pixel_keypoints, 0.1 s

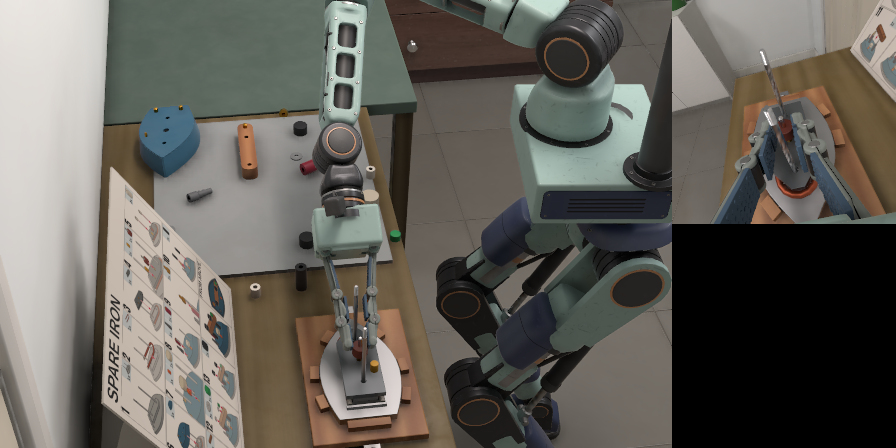R 32 154 1524, 11 95 -31, -99 8 -10, 20. Base. Camera 1988, 1 -75 -66

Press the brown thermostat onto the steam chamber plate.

R511548504531667504510670505 B500500500
